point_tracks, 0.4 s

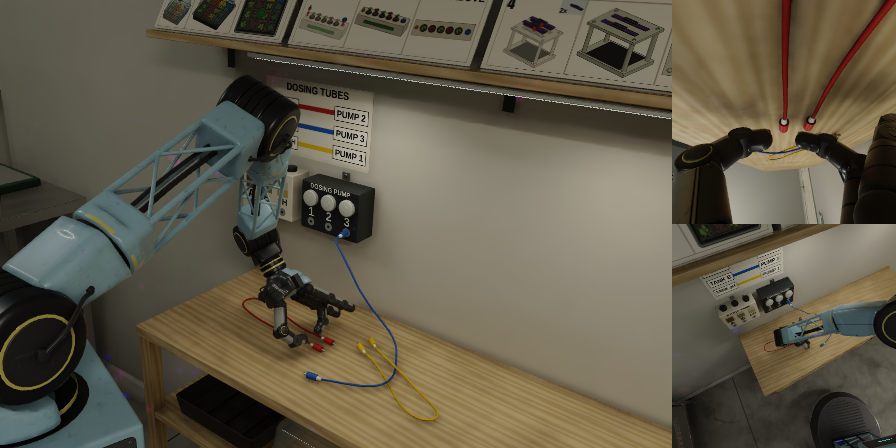R -56 268 1436, 49 87 -1, 65 -36 67, 27, tips 0 -26 158, 30 122 159, 0 24 160, -30 122 159. Base. Camera 1632, 5 -93 -37
0: (286.7, 291.9, 1.437)
1: (304.6, 341.0, 1.421)
2: (318.0, 331.5, 1.452)
3: (0.000, -0.026, 0.158)
4: (0.030, 0.122, 0.159)
5: (0.000, 0.024, 0.160)
6: (-0.030, 0.122, 0.159)
base: (0.000, 0.000, 0.000)

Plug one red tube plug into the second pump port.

0: (287.4, 295.5, 1.437)
1: (305.5, 344.6, 1.420)
2: (318.8, 335.0, 1.452)
4: (0.030, 0.125, 0.157)
6: (-0.030, 0.126, 0.156)
